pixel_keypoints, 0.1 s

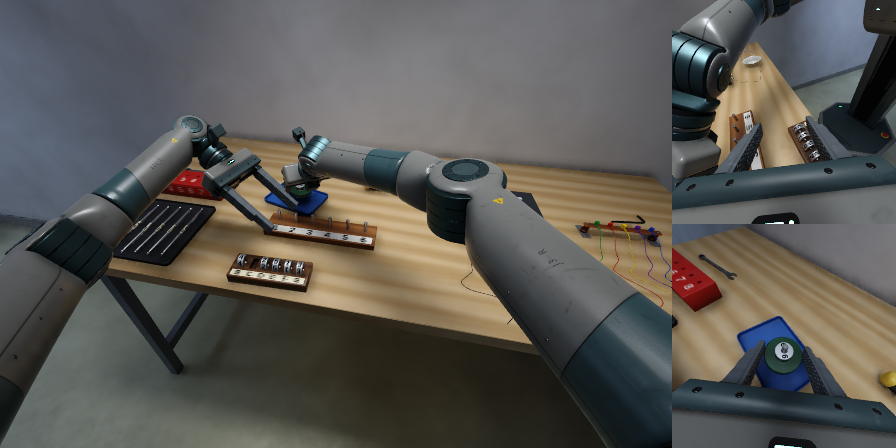R -108 -114 912, -27 13 95, 92 -24 29, 69. L -123 -21 677, 75 66 4, -46 56 -68, 80. Camera 553, 0 -77 -64

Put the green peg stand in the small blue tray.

R471434510452454511476446507 L403431500
